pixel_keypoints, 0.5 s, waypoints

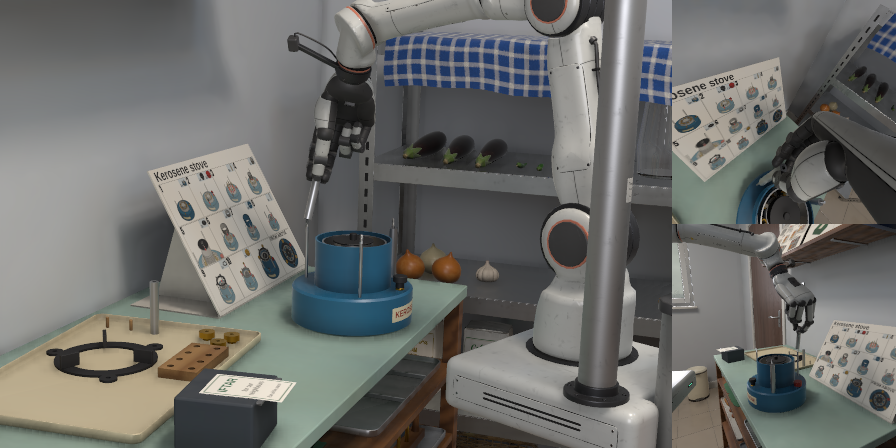R -33 -99 2047, -23 97 -2, 1 2 100, 3, tips 21 53 176, 34 77 178, 8 77 178, -14 61 79, -31 60 72. Base. Camera 607, 2 -98 -21

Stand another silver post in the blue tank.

R486326489478421497478421494t502520493i497489496m500491496r500500500l501500500 B500500500
